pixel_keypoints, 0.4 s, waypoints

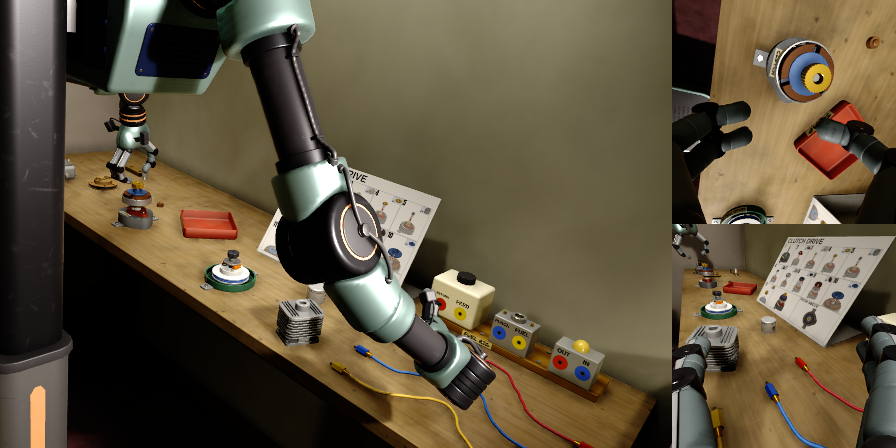R 101 146 1033, -34 -30 89, 94 -10 33, 126, tips 0 -75 146, 12 74 147, -12 74 147. L -504 -119 1451, -14 84 53, 47 -41 78, 51, tips 0 35 131, 12 -34 133, -12 -33 133. Base. Camera 599, 17 -93 -33

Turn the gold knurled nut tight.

R587668499i500500500m500500500 L288372434310423448282444453t500500500i500500500m500500500
